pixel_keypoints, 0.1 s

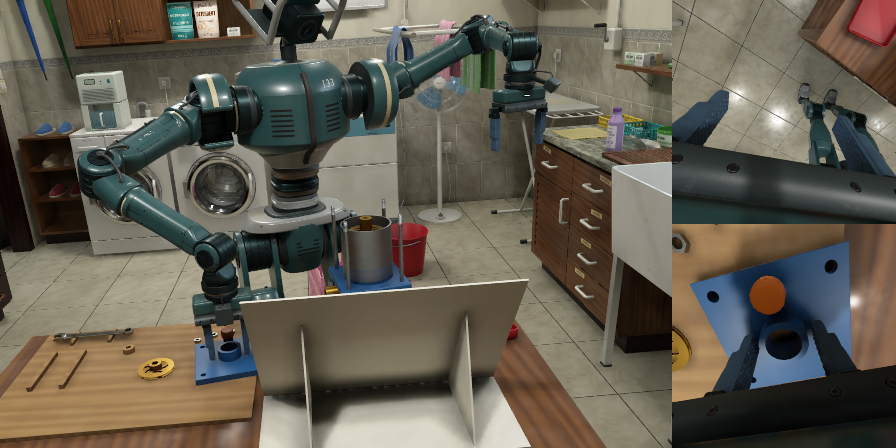R -211 249 1187, 7 94 33, 97 -13 18, 57. L 413 -187 1367, 6 94 33, -92 18 -35, 110. Base. Camera 1463, -6 -94 -33

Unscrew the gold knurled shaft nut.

R385594497373681498412672496 L681297500 B500500500
